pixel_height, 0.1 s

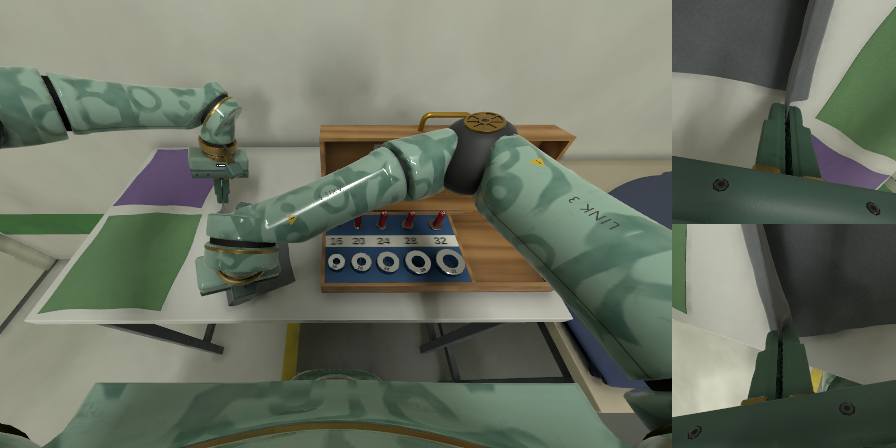R -186 411 154, -39 92 10, 87 33 38, 2. L -280 411 376, -28 94 -18, -87 -33 -37, 2. Base. Head 0 54. Camera 479, 0 81 58, 100 0 0

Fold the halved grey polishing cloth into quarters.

R244282064499500502499 L228196063499500503498 B500500500 E500500
